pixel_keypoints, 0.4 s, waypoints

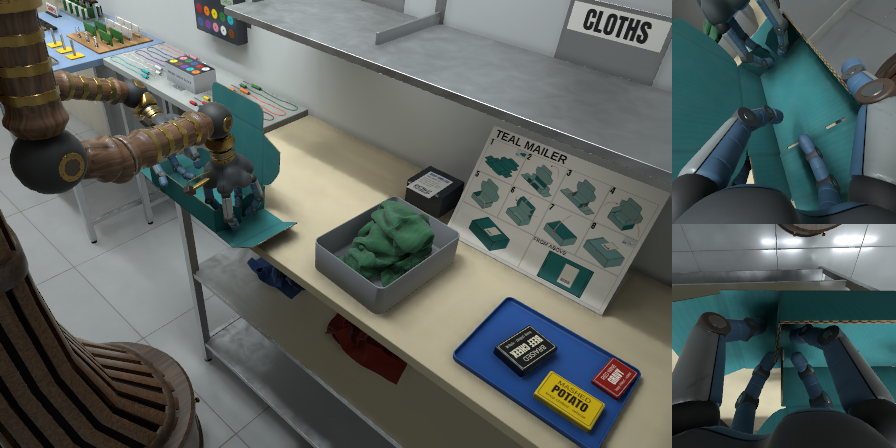R -260 -34 1396, 5 71 70, -1 -70 71, 57, tips 0 -47 179, 25 0 180, 0 29 179, -29 0 179. L -401 -164 1509, 65 75 -9, -62 46 -64, 169, tips 0 109 179, 15 0 179, -1 -79 180, -46 0 178. Base. Camera 1733, 4 -79 -61

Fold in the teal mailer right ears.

R393428502400495502404469499t500499500i491500499m500491500r509500500 L333369502334434504382398498t500496501i500500499m500505500r483501503
